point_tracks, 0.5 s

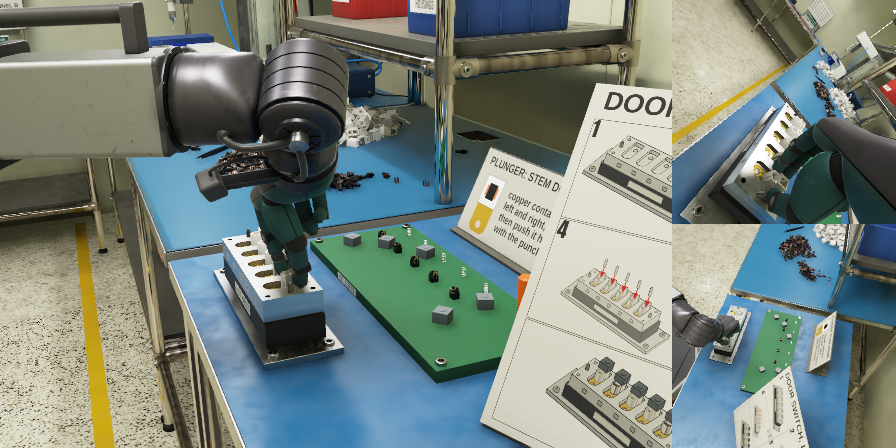R -44 45 746, 18 89 43, -37 -34 86, 18, tips 15 32 122, 23 64 123, 7 65 123, -8 29 71, -18 31 62. Base. Camera 368, -4 -94 -34
0: (266.6, 158.3, 0.695)
1: (298.2, 274.4, 0.730)
2: (286.5, 259.7, 0.763)
3: (0.015, 0.032, 0.122)
4: (0.023, 0.064, 0.123)
5: (0.007, 0.065, 0.123)
6: (-0.008, 0.029, 0.071)
7: (-0.018, 0.031, 0.062)
base: (0.000, 0.000, 0.000)

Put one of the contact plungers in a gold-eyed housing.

0: (265.0, 133.6, 0.688)
1: (297.1, 252.0, 0.723)
2: (285.3, 238.1, 0.756)
3: (0.015, 0.031, 0.122)
4: (0.023, 0.065, 0.123)
5: (0.006, 0.065, 0.123)
6: (-0.008, 0.031, 0.077)
7: (-0.018, 0.032, 0.069)
